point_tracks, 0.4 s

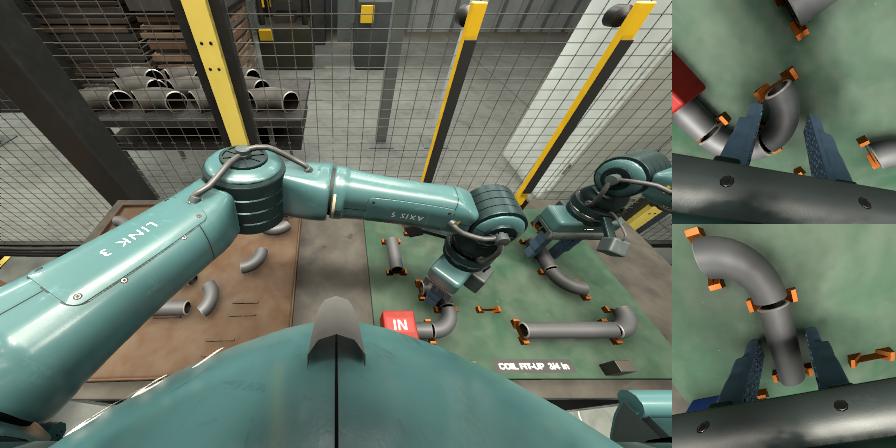R 443 60 535, 0 65 76, -100 -1 0, 41. L 195 126 472, -1 66 75, 73 -51 45, 41. Base. Head 0 49. Camera 472, 0 -66 -75
0: (584.8, 212.8, 0.444)
1: (556.3, 251.1, 0.535)
2: (527.7, 250.9, 0.535)
10: (463.0, 254.0, 0.381)
11: (446.7, 280.1, 0.485)
12: (429.0, 300.5, 0.458)
base: (0.000, 0.000, 0.000)
head: (0.001, 0.855)

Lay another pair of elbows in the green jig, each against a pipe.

0: (592.6, 197.0, 0.418)
1: (561.7, 240.6, 0.508)
2: (531.1, 239.7, 0.509)
10: (464.3, 241.1, 0.357)
11: (446.6, 271.3, 0.461)
12: (428.6, 292.9, 0.433)
